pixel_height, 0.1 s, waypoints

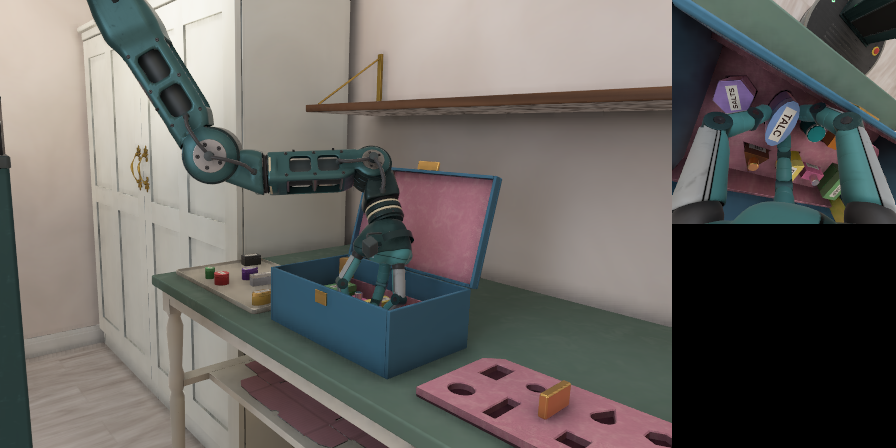R 59 288 820, -20 98 -6, -63 -8 77, 33, tips 0 -25 152, 22 13 152, -21 12 152. Base. Camera 349, 0 17 99, 100 -2 0

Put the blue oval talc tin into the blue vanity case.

R367318052500500500485t500510496i494493497m507492496 B500500500
